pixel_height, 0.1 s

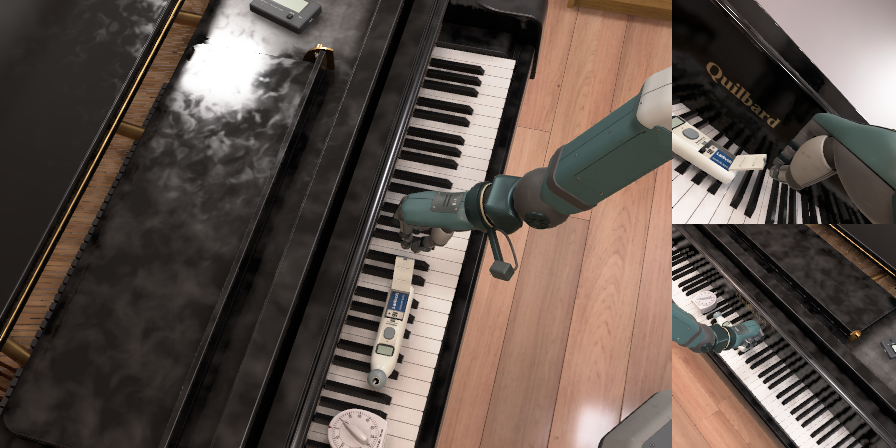R 35 1183 753, -27 96 10, -90 -29 34, 0, tips 15 37 124, 17 51 125, 7 43 74. Camera 1275, -5 83 55, 100 6 0

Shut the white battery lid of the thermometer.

R410246069499502499500t500500500i499505500m500500500
